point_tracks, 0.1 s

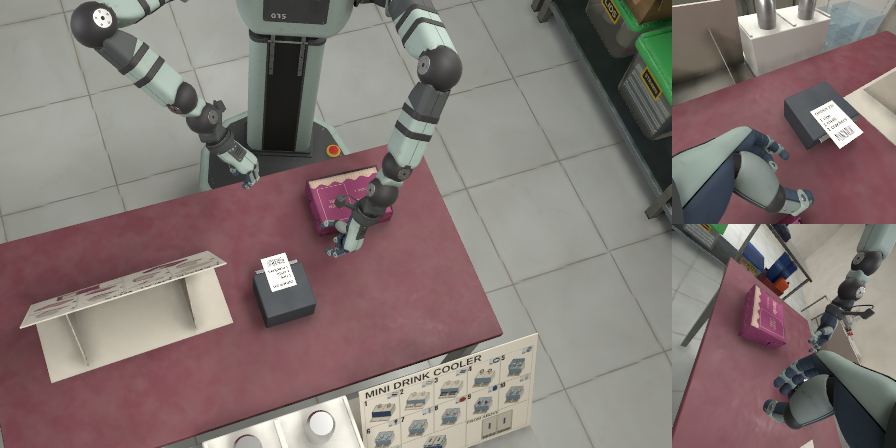R -219 -114 1959, -14 50 85, 92 38 -7, 17, tips 13 24 104, 18 54 105, 4 54 105, -11 56 103. L -21 36 1945, -74 5 67, -16 -98 -11, 30, tips 13 -8 105, 13 -65 105, 5 -36 62, -9 -34 55. Base. Camera 1876, 11 -43 -90
0: (243.7, 144.3, 1.856)
1: (234.2, 171.1, 1.960)
2: (248.7, 177.1, 1.958)
3: (0.013, 0.024, 0.104)
4: (0.018, 0.054, 0.105)
5: (0.004, 0.054, 0.105)
6: (-0.011, 0.056, 0.103)
10: (365.4, 236.6, 1.864)
11: (324.1, 227.8, 1.942)
12: (327.7, 249.1, 1.948)
13: (0.013, -0.008, 0.105)
14: (0.013, -0.065, 0.105)
15: (0.005, -0.036, 0.062)
16: (-0.009, -0.034, 0.055)
base: (0.000, 0.000, 0.000)

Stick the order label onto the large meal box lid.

0: (243.8, 144.3, 1.856)
1: (234.3, 171.2, 1.960)
2: (248.7, 177.1, 1.958)
10: (366.6, 237.0, 1.874)
11: (322.0, 230.6, 1.941)
12: (325.6, 246.3, 1.950)
13: (0.013, -0.018, 0.105)
14: (0.013, -0.060, 0.105)
16: (-0.009, -0.034, 0.056)
